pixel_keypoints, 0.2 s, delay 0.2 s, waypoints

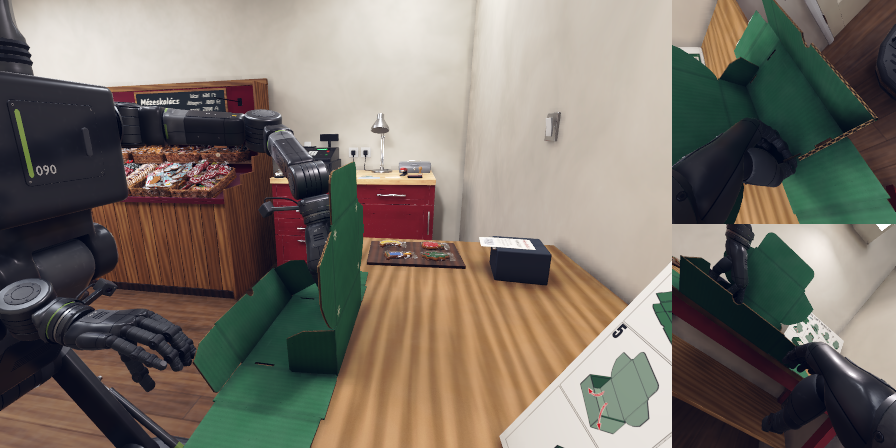R -253 215 518, 62 78 8, 76 -57 -31, 84, tips 15 -3 125, 21 97 125, 4 96 125, -12 97 121, -27 96 106. L -6 128 711, 33 78 54, 0 -57 82, 25, tips 22 -42 123, 21 -54 121, 4 -109 125, -12 -94 122, -28 -71 109. Base. Camera 1189, -2 -97 -25

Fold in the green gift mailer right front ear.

R280624501315736500355692502t500501500i500500500m500500500r500500500l500501500 L477537508497591504497606523t503483493i499509496m500497500r500501500l500500500 B500500500
